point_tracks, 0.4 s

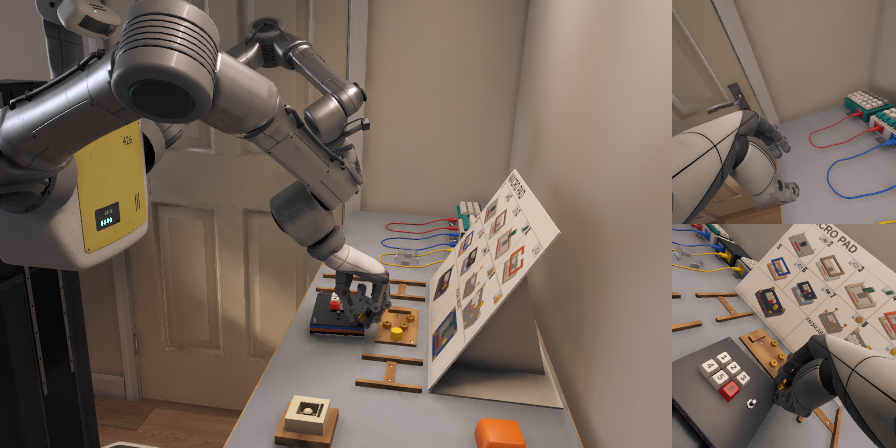R 43 163 945, -2 95 30, 99 -3 15, 5, tips 17 41 134, 26 63 135, 7 61 136, -11 46 60. L 51 -102 1388, 30 89 35, -3 37 -93, 45, tips 14 -20 134, 26 -81 135, 7 -82 135, -11 -43 71. Base. Camera 481, 2 -95 -30
0: (362.0, 251.8, 0.909)
1: (352.5, 316.8, 0.944)
2: (366.4, 316.1, 0.947)
3: (0.017, 0.041, 0.134)
4: (0.026, 0.063, 0.135)
5: (0.007, 0.061, 0.136)
6: (-0.011, 0.046, 0.060)
10: (341.4, 138.6, 1.347)
11: (355.3, 186.8, 1.358)
12: (355.0, 179.1, 1.418)
13: (0.014, -0.020, 0.134)
14: (0.026, -0.081, 0.135)
15: (0.007, -0.082, 0.135)
16: (-0.011, -0.043, 0.071)
base: (0.000, 0.000, 0.000)

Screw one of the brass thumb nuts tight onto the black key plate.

0: (362.3, 257.8, 0.912)
1: (354.2, 322.3, 0.947)
2: (365.4, 321.7, 0.950)
3: (0.015, 0.051, 0.130)
4: (0.024, 0.055, 0.132)
5: (0.007, 0.058, 0.134)
6: (-0.011, 0.045, 0.061)
10: (341.6, 138.6, 1.347)
11: (355.5, 186.9, 1.358)
12: (355.2, 179.2, 1.418)
13: (0.014, -0.019, 0.134)
16: (-0.011, -0.044, 0.070)
